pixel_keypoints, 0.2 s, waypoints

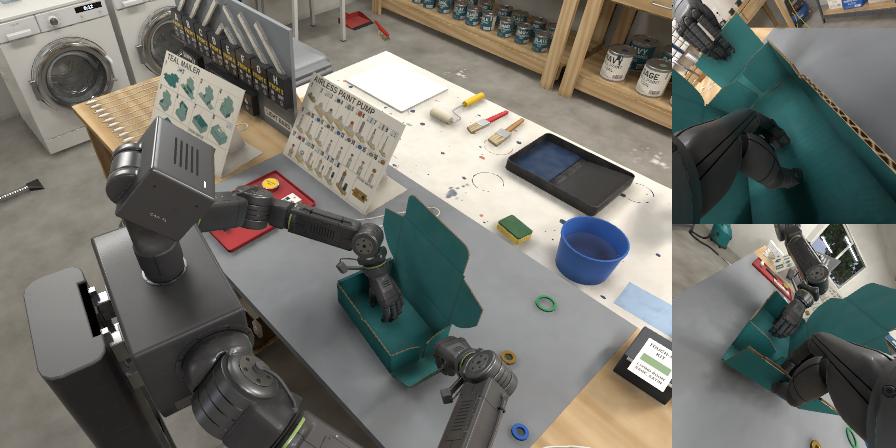R 226 303 1112, -1 59 81, -37 -75 55, 0, tips 12 29 103, 17 38 103, 3 41 104, -10 42 103, -23 41 93. L 110 221 1318, -6 65 76, -56 -65 52, 36, tips 13 -15 104, 17 -62 105, 3 -64 105, -10 -64 102, -23 -66 92. Base. Camera 1089, 0 -72 -69

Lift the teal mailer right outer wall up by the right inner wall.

R604642517601696503597684505t505532484i499487493m501493496r501493497l501497499 L548595508533619510550648507t500500500i501481500m500494502r500501500l500501500 B500500500
